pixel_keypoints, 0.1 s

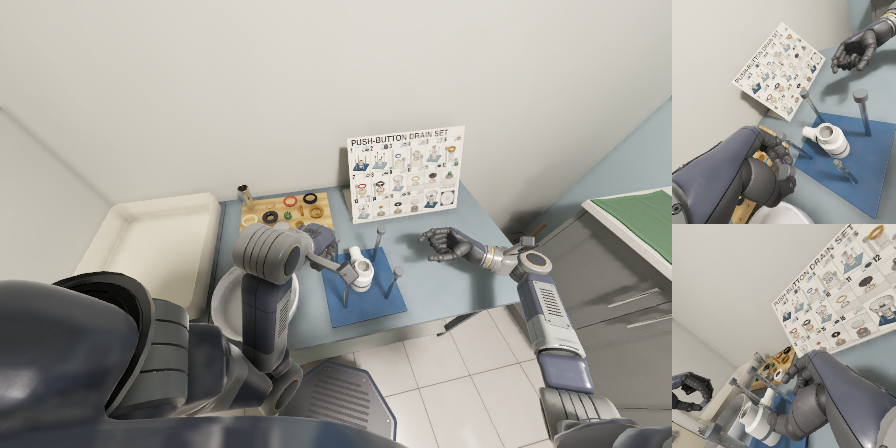R 247 64 603, -97 25 -2, -21 -77 61, 28, tips 15 17 124, 15 76 125, 7 44 74, -10 40 66, -22 39 59. L -31 85 516, 0 61 79, -36 74 -57, 14, tips 15 -33 124, 24 -60 124, 6 -62 125, -10 -43 56, -22 -42 51. Base. Head 13 52. Camera 664, 0 -62 -79

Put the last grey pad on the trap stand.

R632517499593543504587525496t500500501i500500500m500500500r500500500l500500500 L490512480491564489493553475t500489497i499504499m500508497r499501500l501501501 B500500500
